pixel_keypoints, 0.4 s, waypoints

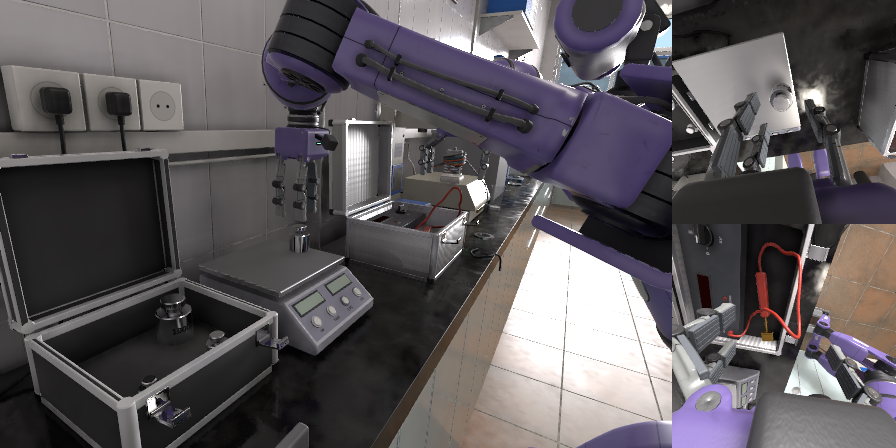R 305 -123 994, -3 96 27, 85 17 -50, 128. L -75 -38 817, -4 96 27, 53 -20 83, 62. Camera 390, 4 -96 -27

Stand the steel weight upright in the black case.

R620358500 L465439524475514522453526524
